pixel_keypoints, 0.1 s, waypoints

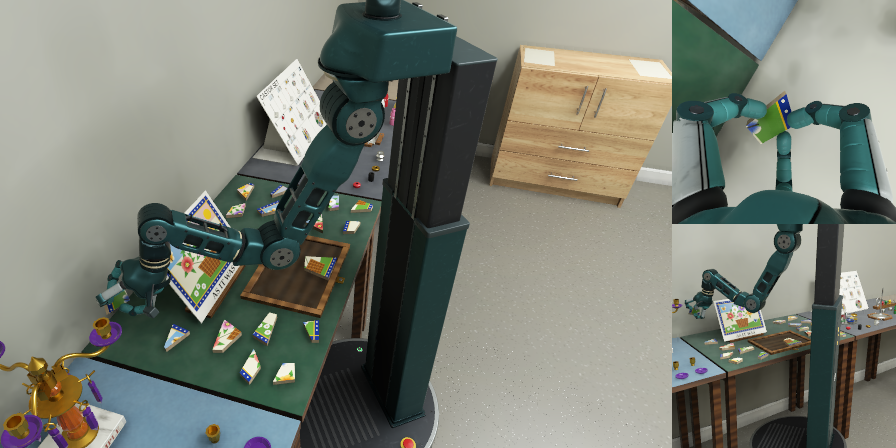R -495 168 1026, -79 53 31, -61 -67 -43, 30, tips 0 -31 137, 12 7 131, -23 13 137. Base. Camera 952, 2 -79 -62

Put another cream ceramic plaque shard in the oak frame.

R321562508296622497286602524t500509495i500500500m513493493 B500500500
